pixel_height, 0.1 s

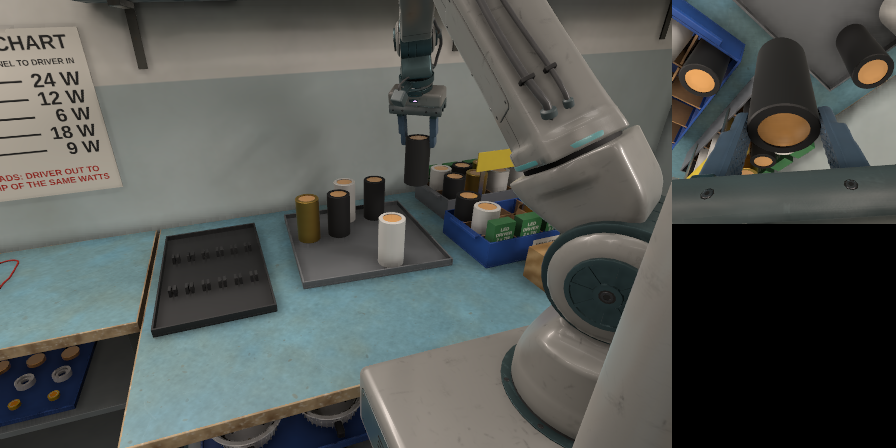R 178 245 888, 14 95 27, -89 0 45, 54. Base. Camera 486, -1 45 89, 100 3 0

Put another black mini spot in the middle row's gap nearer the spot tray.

R442140241500500500490 B500500500
